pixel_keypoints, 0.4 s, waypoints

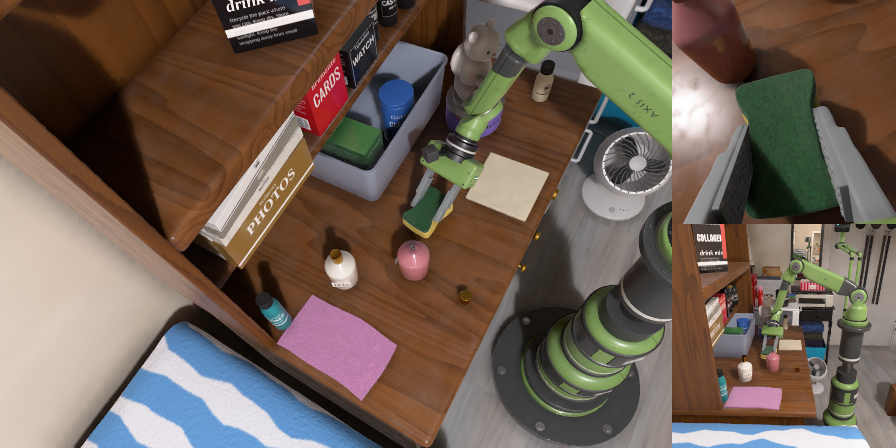R 184 -23 1002, -37 83 41, -73 -53 43, 46. Camera 1681, -17 -47 -87

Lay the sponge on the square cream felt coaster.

R662397461639487468616460468
